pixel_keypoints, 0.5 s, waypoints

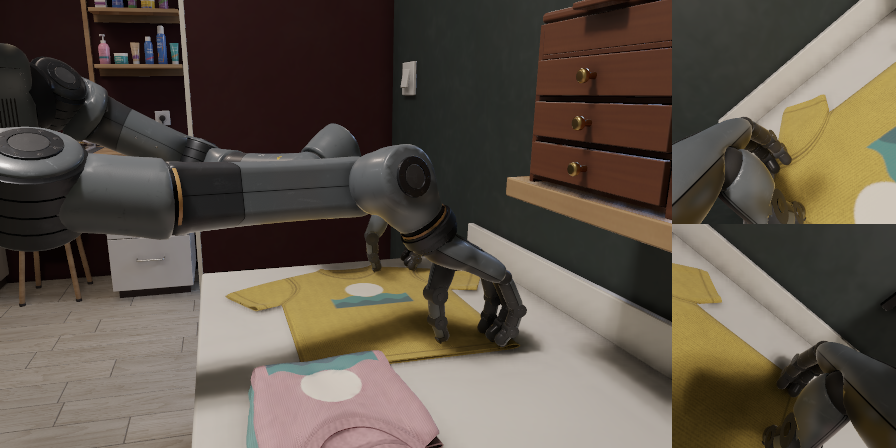R 162 130 672, 0 97 24, 98 -6 21, 45, tips 17 16 124, 26 77 124, 6 78 124, -15 78 121. L 101 66 933, 1 97 24, -97 6 -21, 44, tips 17 -16 124, 26 -77 125, 6 -77 124, -15 -78 121. Base. Camera 310, -1 -97 -24

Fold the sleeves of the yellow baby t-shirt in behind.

R633524505603665504653656505t501501500i500501501m500500500r500500500 L558461502538564501575560503t500500500i500500500m500499500r500500500
